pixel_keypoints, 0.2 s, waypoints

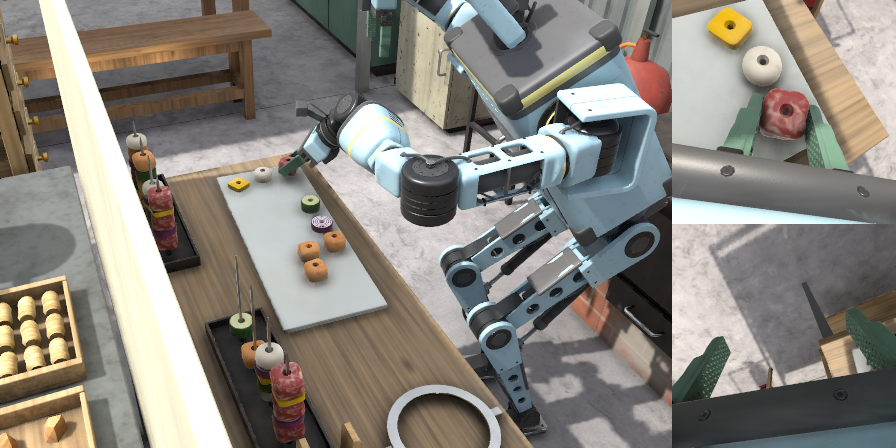R 95 -417 1606, -2 81 59, 20 58 -79, 110. L -102 -130 1534, -69 44 57, 26 -57 77, 38. Base. Camera 848, 2 -81 -59

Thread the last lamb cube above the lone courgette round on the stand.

R543150500 L490346479456381478448399481 B500500500
